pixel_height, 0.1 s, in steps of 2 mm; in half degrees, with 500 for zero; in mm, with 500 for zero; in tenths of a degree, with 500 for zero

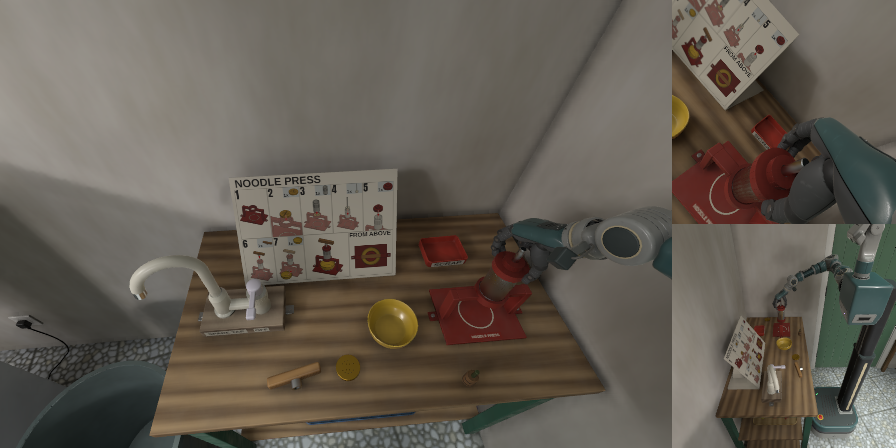R 359 516 352, -1 100 -1, -37 1 93, 58, tips 14 7 125, 24 81 126, 6 80 125, -9 41 58, -21 40 52. Base. Camera 1543, 0 75 66, 100 0 0

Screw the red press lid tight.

R512262514500535500485t503528497i498484498m500483496r499501499l500500500 B500500500
